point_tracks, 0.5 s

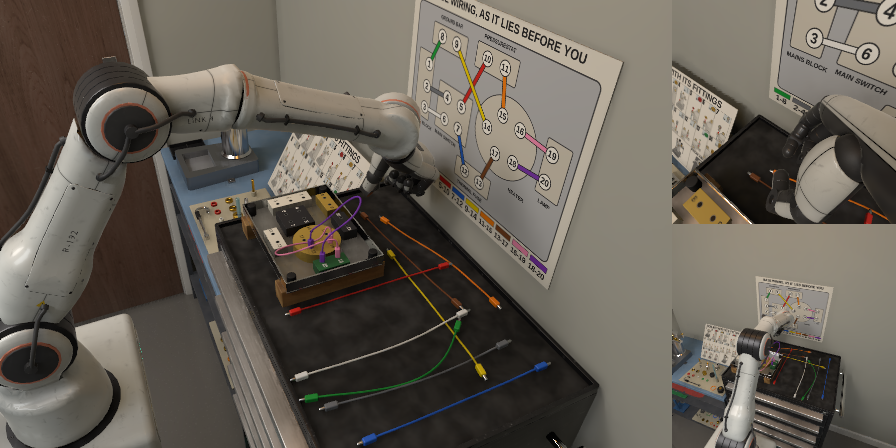R 95 -77 1152, -33 56 76, 75 -34 57, 9, tips 25 45 155, 25 89 157, 9 62 105, -14 57 93, -30 56 85. Base. Camera 740, 0 -80 -60
0: (403.4, 149.6, 1.060)
1: (374.6, 189.0, 1.143)
2: (384.2, 184.9, 1.160)
3: (0.025, 0.045, 0.155)
4: (0.025, 0.089, 0.157)
5: (0.009, 0.062, 0.105)
6: (-0.014, 0.057, 0.093)
7: (-0.030, 0.056, 0.085)
base: (0.000, 0.000, 0.000)

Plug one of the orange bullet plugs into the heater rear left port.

0: (415.5, 185.2, 1.116)
1: (386.7, 220.2, 1.198)
2: (395.7, 215.9, 1.215)
4: (0.025, 0.089, 0.156)
5: (0.008, 0.061, 0.105)
